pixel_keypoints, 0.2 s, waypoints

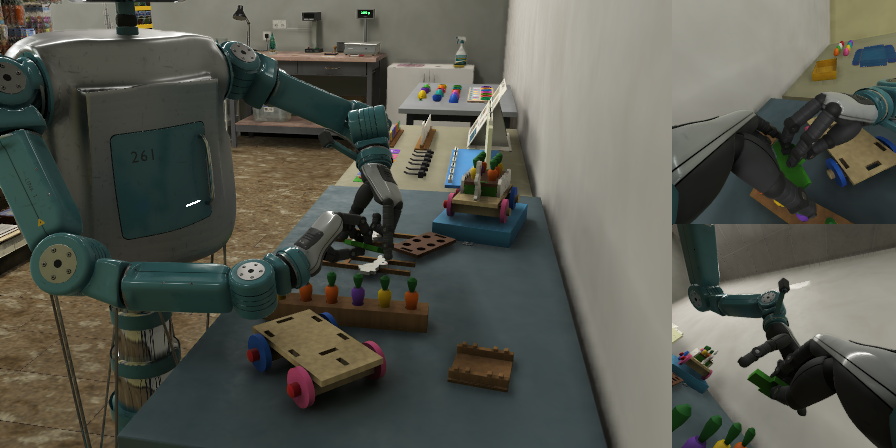R 40 33 1113, 70 21 68, 33 -94 -5, 3, tips 15 36 124, 25 52 126, 6 55 125. L 50 32 1124, -33 94 6, -62 -27 74, 69, tips 15 9 124, 15 -106 124, 6 -44 71. Base. Camera 1403, 0 -95 -32

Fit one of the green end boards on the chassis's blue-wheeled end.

R471506500522535500525520500t503515495i497490496m500494497 L552426500513517498545537502t500500500i500502501m500501503 B500500500
